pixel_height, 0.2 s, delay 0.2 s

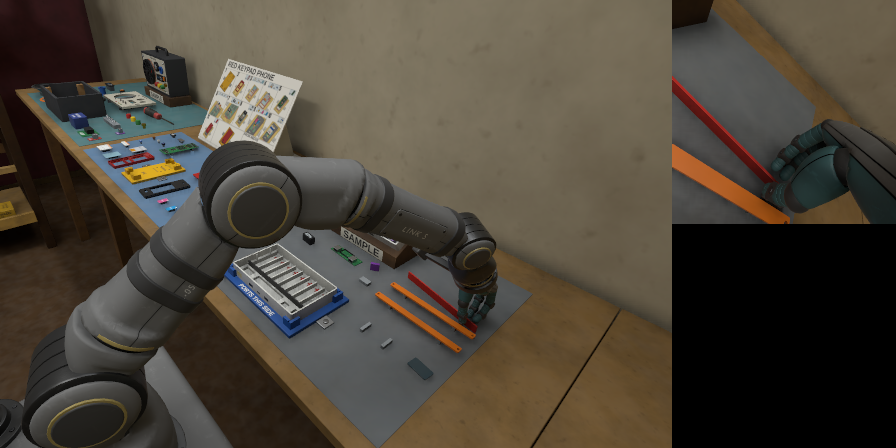R 263 490 514, -8 100 -5, 84 9 54, 13, tips 13 26 105, 18 52 105, 3 52 105. Base. Camera 508, 3 52 86, 100 -6 0

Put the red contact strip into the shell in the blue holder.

R467316019500500500489t500506500i500495500m500494500 B500500500
